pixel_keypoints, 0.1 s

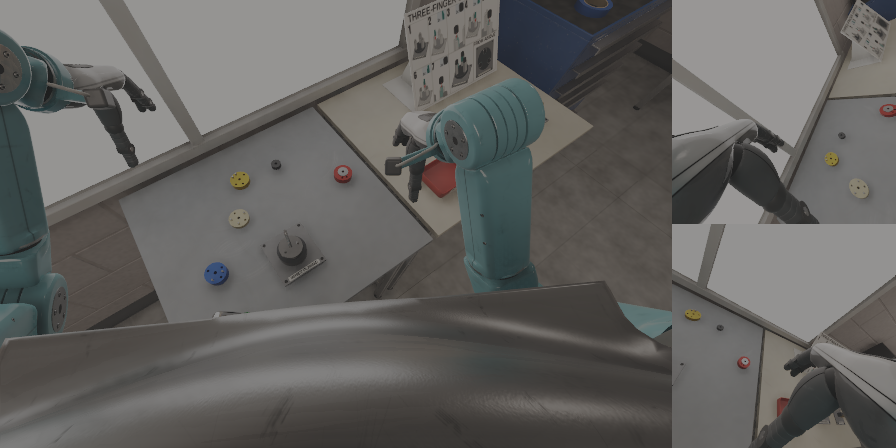R 122 -100 497, 0 44 90, -9 -89 44, 96, tips 15 -12 123, 21 106 124, 4 106 125. L -319 -151 467, 0 44 90, 9 89 -44, 96, tips 15 12 123, 21 -106 124, 4 -106 125. Base. Camera 1552, 0 -44 -90

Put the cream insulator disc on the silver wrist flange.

R583350554 L259280558305416548318338543 B500500500
